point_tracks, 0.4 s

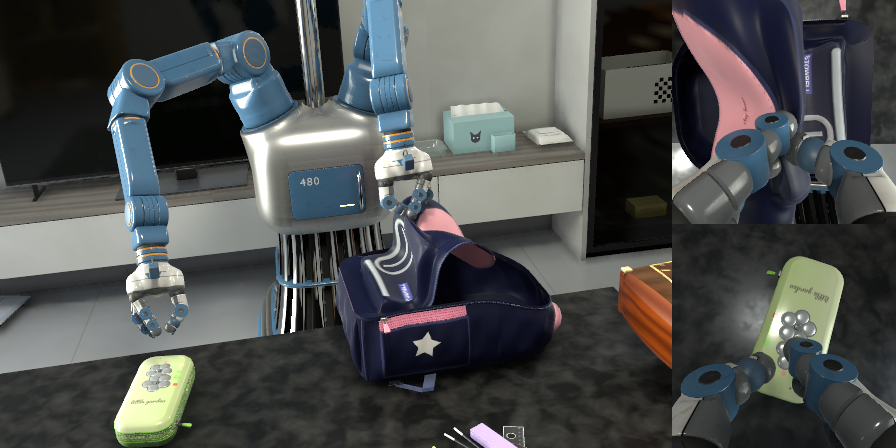R -331 190 1470, 17 96 -20, -97 13 -19, 9, tips 0 -18 116, 15 9 120, -15 18 117. L 141 -30 1490, 17 98 10, -98 18 -10, 0, tips 0 12 110, 18 0 115, -15 -13 112. Camera 861, -9 -91 -39
0: (151.8, 261.6, 1.494)
1: (167.4, 322.4, 1.472)
2: (151.7, 324.8, 1.467)
3: (0.000, -0.018, 0.116)
4: (0.015, 0.009, 0.120)
5: (-0.015, 0.018, 0.117)
10: (398.6, 145.1, 1.478)
11: (403.6, 208.2, 1.489)
12: (413.7, 206.3, 1.491)
13: (0.000, 0.012, 0.110)
14: (0.018, 0.000, 0.115)
15: (-0.015, -0.013, 0.112)

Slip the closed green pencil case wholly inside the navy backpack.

0: (151.7, 261.5, 1.494)
1: (164.9, 322.7, 1.472)
2: (154.2, 324.4, 1.468)
3: (0.000, -0.011, 0.116)
4: (0.015, 0.009, 0.121)
5: (-0.015, 0.009, 0.120)
10: (398.5, 145.0, 1.478)
11: (403.4, 208.1, 1.489)
12: (413.7, 206.2, 1.491)
13: (0.000, 0.007, 0.107)
14: (0.015, 0.012, 0.107)
15: (-0.015, -0.012, 0.112)
